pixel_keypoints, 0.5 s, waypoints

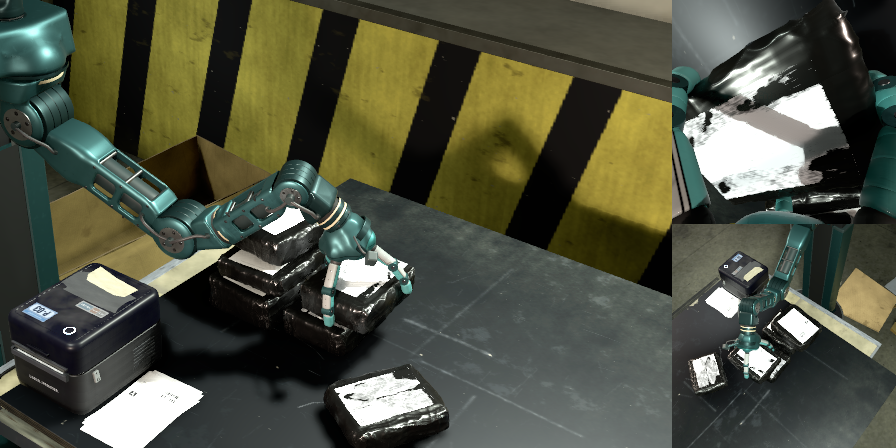R 34 125 1721, 14 86 50, -99 10 11, 148, tips 0 -92 147, 73 42 150, -81 47 145. Camera 1909, 4 -86 -51

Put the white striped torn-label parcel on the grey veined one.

R512552466569640457475642471t498525507i480484506m525476509
